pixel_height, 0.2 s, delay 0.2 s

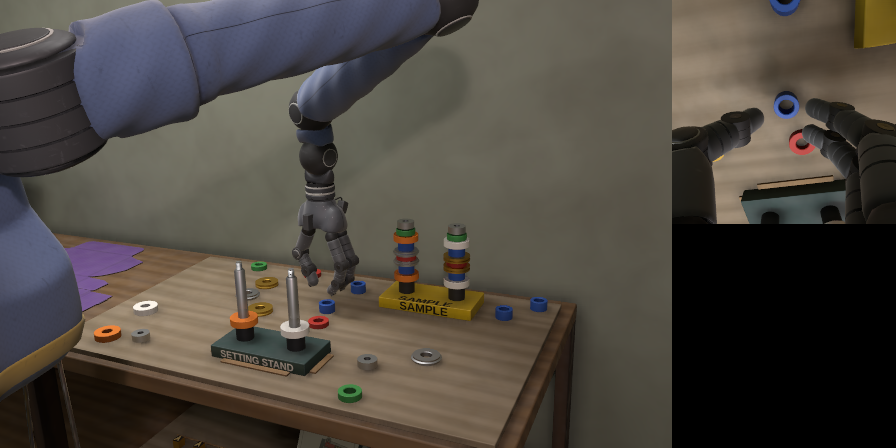R -48 531 1368, 0 100 -1, 78 0 -63, 41, tips 0 -32 176, 15 31 178, -15 31 179. Base. Camera 612, -1 29 96, 100 5 0

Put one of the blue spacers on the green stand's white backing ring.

R324299037500500500482t500510500i500490500m500494499 B500500500
